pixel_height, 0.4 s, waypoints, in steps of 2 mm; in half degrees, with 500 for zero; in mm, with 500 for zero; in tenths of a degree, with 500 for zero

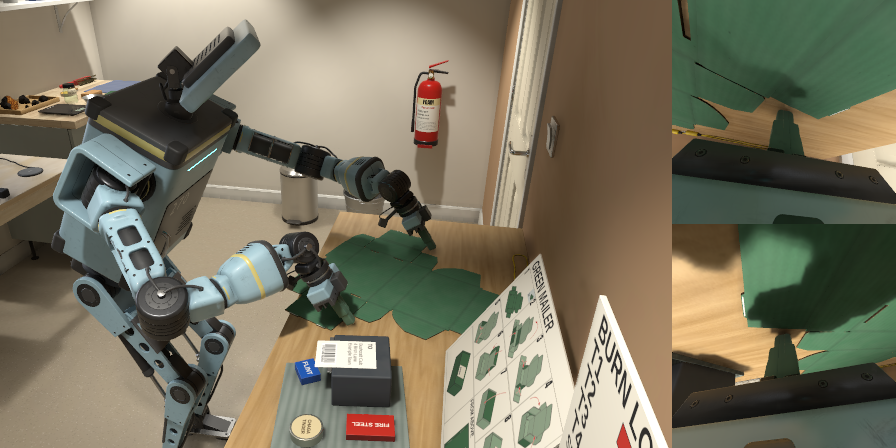R 31 749 1003, 53 84 -10, 20 -1 98, 0. L 276 750 1355, 54 83 -13, 21 1 98, 0. Base. Camera 1605, 0 45 89, 100 0 0

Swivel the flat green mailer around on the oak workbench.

R346318425500500500501 L412242425500500500501 B500500500
